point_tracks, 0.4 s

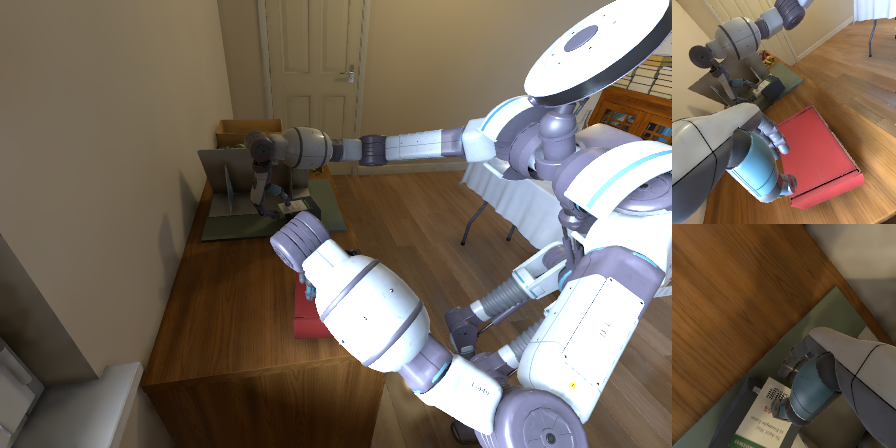R -206 -58 1196, 54 48 69, -73 67 11, 38, tips 22 29 153, 30 87 155, 5 87 155. L -64 148 785, -4 83 56, 13 56 -82, 37, tips 21 -29 153, 30 -87 155, 6 -87 154. Base. Camera 726, 4 -83 -56
0: (256.8, 189.6, 1.114)
1: (285.3, 202.1, 1.193)
2: (274.2, 212.6, 1.200)
3: (0.022, 0.029, 0.153)
4: (0.030, 0.087, 0.155)
5: (0.005, 0.087, 0.155)
10: (308.6, 244.8, 0.718)
11: (309.6, 292.1, 0.762)
12: (308.1, 275.5, 0.808)
13: (0.021, -0.029, 0.153)
14: (0.030, -0.087, 0.155)
15: (0.006, -0.087, 0.154)
base: (0.000, 0.000, 0.000)

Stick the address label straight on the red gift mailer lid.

0: (263.5, 188.7, 1.122)
1: (290.7, 201.8, 1.202)
2: (281.1, 210.8, 1.208)
3: (0.022, 0.034, 0.153)
4: (0.030, 0.082, 0.155)
5: (0.005, 0.082, 0.155)
10: (308.9, 244.6, 0.718)
11: (309.8, 291.8, 0.762)
12: (308.3, 275.3, 0.808)
13: (0.022, -0.029, 0.153)
14: (0.030, -0.087, 0.154)
15: (0.006, -0.086, 0.154)
